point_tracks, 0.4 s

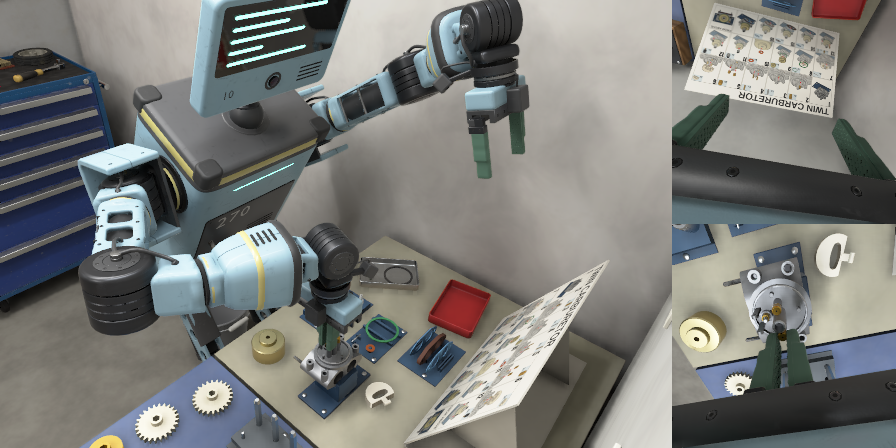R -15 214 900, -3 82 57, 74 40 -53, 8. L 271 -108 801, 21 91 37, 67 -41 62, 110. Base. Camera 833, 3 -82 -57
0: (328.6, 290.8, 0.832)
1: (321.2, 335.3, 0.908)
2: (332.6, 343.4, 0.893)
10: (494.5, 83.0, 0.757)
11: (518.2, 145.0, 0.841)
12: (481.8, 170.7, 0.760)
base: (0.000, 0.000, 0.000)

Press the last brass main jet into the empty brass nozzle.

0: (328.5, 292.4, 0.835)
1: (322.7, 337.8, 0.909)
2: (330.8, 343.5, 0.898)
10: (494.4, 83.0, 0.757)
11: (518.2, 145.0, 0.841)
12: (481.7, 170.7, 0.760)
